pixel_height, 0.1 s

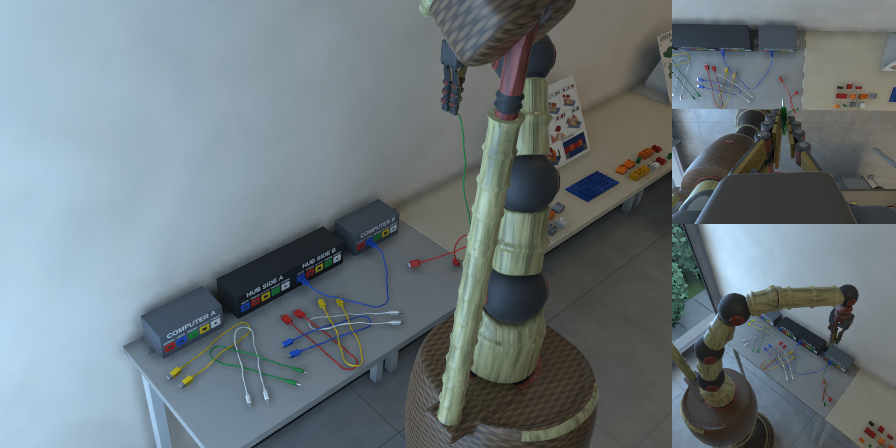R 319 847 1619, 1 100 1, 72 -1 69, 9. Base. Camera 1423, 2 61 79, 100 -3 0

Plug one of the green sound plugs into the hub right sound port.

R450120546500500500492 B500500500
